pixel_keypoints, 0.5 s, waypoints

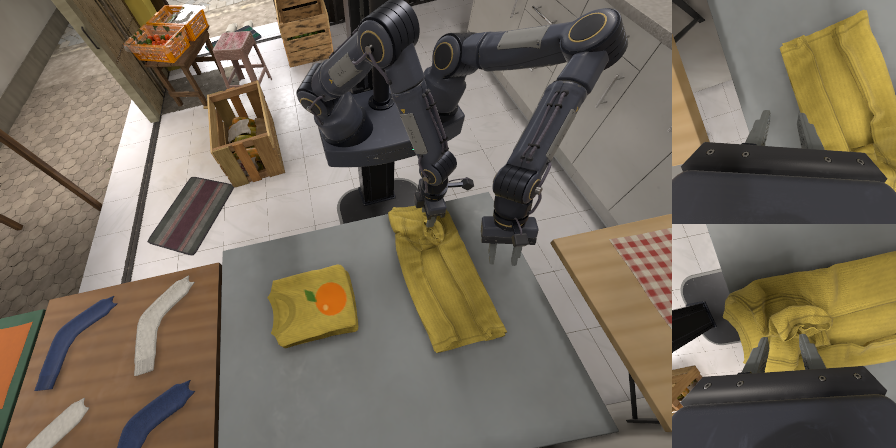R 277 -23 954, 14 51 85, 11 84 -53, 43. L 418 88 795, 20 77 61, -94 -2 34, 39. Base. Camera 911, -14 -51 -85

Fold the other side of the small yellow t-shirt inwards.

R594461528587482525592507526 L671496500
